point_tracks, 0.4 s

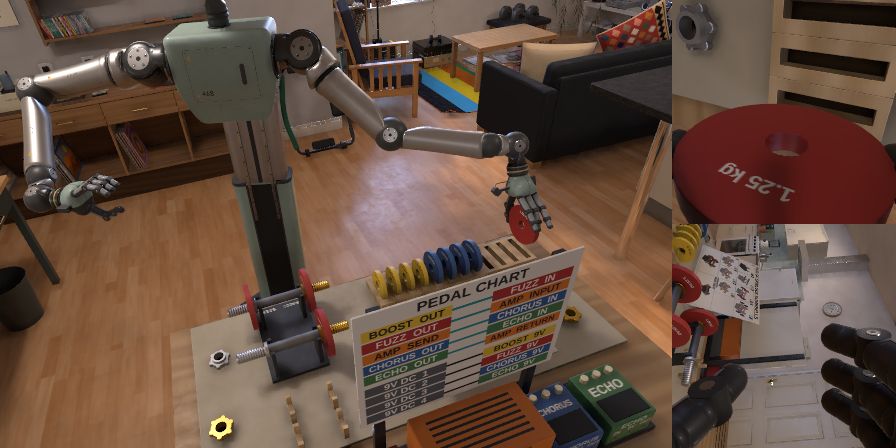R -588 -65 1209, 98 2 -22, -11 -81 -58, 45, tips 0 -32 145, 23 31 146, 0 31 146, -23 31 147. L 564 -6 1378, 20 95 24, -26 -18 95, 115, tips 0 69 145, 23 -85 142, 0 -64 148, -23 -87 141. Base. Camera 980, -8 -81 -59
0: (74.2, 198.1, 1.235)
1: (117.5, 208.6, 1.228)
2: (107.9, 188.0, 1.190)
3: (0.000, -0.032, 0.145)
4: (0.023, 0.031, 0.146)
5: (0.000, 0.031, 0.146)
6: (-0.023, 0.031, 0.147)
10: (518.0, 182.2, 1.350)
11: (508.2, 217.2, 1.442)
12: (537.5, 225.0, 1.314)
13: (0.000, 0.069, 0.145)
14: (0.023, -0.085, 0.142)
15: (0.000, -0.064, 0.148)
16: (-0.023, -0.087, 0.141)
base: (0.000, 0.000, 0.000)

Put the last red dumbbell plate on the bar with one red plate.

0: (74.0, 198.0, 1.236)
1: (117.3, 208.7, 1.229)
2: (107.6, 187.8, 1.191)
10: (506.0, 164.9, 1.298)
11: (498.4, 202.9, 1.382)
12: (524.7, 208.3, 1.268)
13: (0.000, 0.039, 0.149)
14: (0.023, -0.080, 0.144)
15: (0.000, -0.020, 0.148)
16: (-0.023, -0.088, 0.140)
